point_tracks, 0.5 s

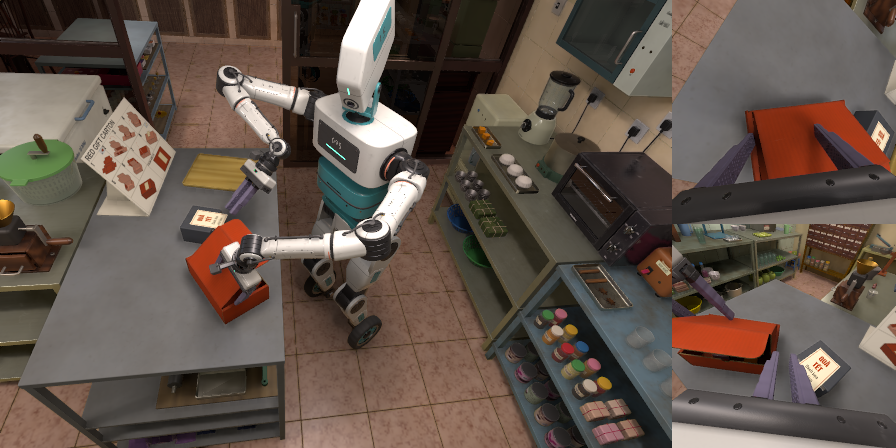R -350 -52 1257, -64 76 8, -64 -59 49, 20. L -325 183 1129, -45 46 76, -57 -81 16, 109. Base. Camera 1073, 9 -69 -71
0: (253.2, 180.2, 1.248)
1: (234.0, 211.0, 1.247)
2: (228.1, 204.4, 1.267)
10: (237.5, 268.6, 1.037)
11: (216.6, 265.7, 1.139)
12: (238.8, 301.3, 1.119)
base: (0.000, 0.000, 0.000)

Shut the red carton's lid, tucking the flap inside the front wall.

0: (270.1, 188.6, 1.159)
1: (254.1, 223.3, 1.177)
2: (247.5, 216.0, 1.197)
10: (238.9, 273.1, 1.048)
11: (218.2, 269.0, 1.151)
12: (239.8, 304.9, 1.131)
